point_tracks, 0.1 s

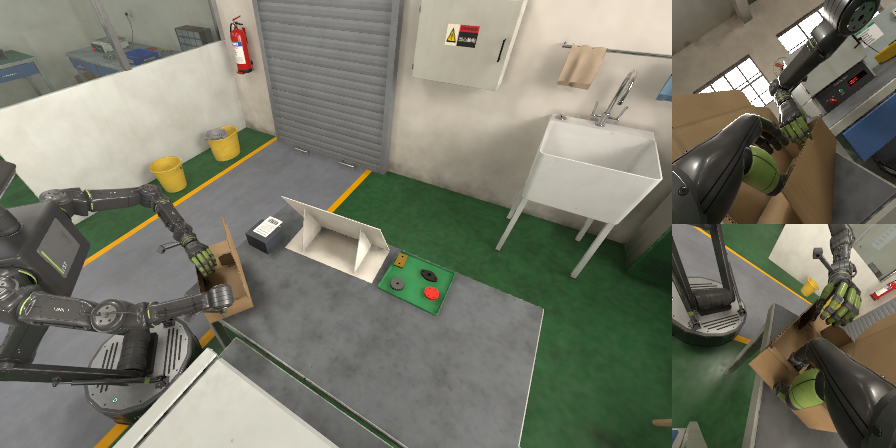R -408 315 1122, 6 73 68, -63 -50 60, 3, tips 16 38 124, 18 57 125, 5 54 124, -12 51 121, -28 54 110. L -503 189 1200, 51 86 6, -42 19 88, 42, tips 13 -18 125, 21 -75 126, 4 -75 125, -13 -75 121, -27 -77 109. Base. Camera 1825, -3 -73 -69
0: (210.6, 291.1, 1.041)
1: (223.1, 312.5, 1.116)
2: (220.5, 308.3, 1.129)
3: (0.016, 0.038, 0.124)
4: (0.018, 0.057, 0.125)
5: (0.005, 0.054, 0.124)
6: (-0.012, 0.051, 0.121)
7: (-0.028, 0.054, 0.110)
10: (188.1, 245.5, 1.193)
11: (204.3, 272.5, 1.228)
12: (205.2, 271.7, 1.173)
13: (0.013, -0.018, 0.125)
14: (0.021, -0.075, 0.126)
15: (0.004, -0.075, 0.125)
16: (-0.013, -0.075, 0.121)
17: (-0.027, -0.077, 0.109)
base: (0.000, 0.000, 0.000)

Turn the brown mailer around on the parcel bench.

0: (211.6, 293.6, 1.049)
1: (223.5, 314.7, 1.124)
2: (221.2, 311.0, 1.136)
3: (0.019, 0.070, 0.108)
4: (0.020, 0.040, 0.118)
5: (0.004, 0.045, 0.120)
6: (-0.012, 0.047, 0.119)
10: (187.9, 245.9, 1.194)
11: (204.1, 273.0, 1.227)
12: (205.0, 272.1, 1.173)
13: (0.015, -0.019, 0.124)
17: (-0.028, -0.077, 0.109)
